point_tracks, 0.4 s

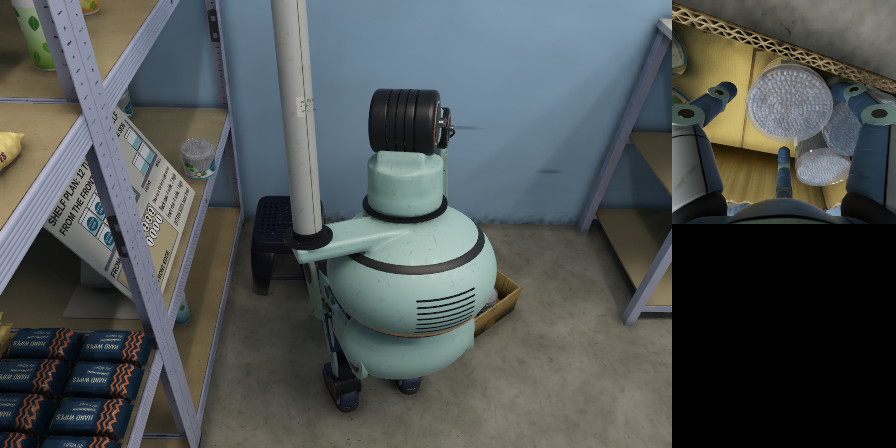R 287 151 1817, -1 74 67, -41 -62 67, 114, tips 0 -65 147, 56 32 147, -56 33 147. Base. Camera 1393, 2 -75 -66
0: (426.8, 242.8, 1.736)
1: (433.0, 283.1, 1.772)
2: (411.9, 255.7, 1.862)
3: (0.000, -0.065, 0.147)
4: (0.056, 0.032, 0.147)
5: (-0.056, 0.033, 0.147)
base: (0.000, 0.000, 0.000)

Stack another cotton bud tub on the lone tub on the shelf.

0: (425.8, 248.1, 1.752)
1: (432.0, 287.9, 1.788)
2: (411.1, 260.4, 1.878)
3: (0.000, -0.066, 0.147)
